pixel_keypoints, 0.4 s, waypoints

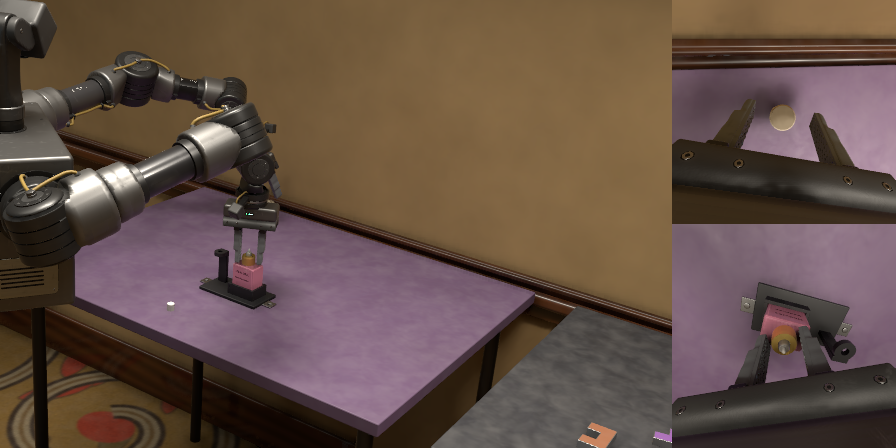R -185 70 2035, -9 93 36, -99 -11 5, 36. L -175 -92 2470, 27 74 62, 67 32 -67, 66. Base. Camera 908, 9 -93 -36

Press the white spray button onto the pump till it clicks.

R416467499427548500398543499 L417391500 B500500500
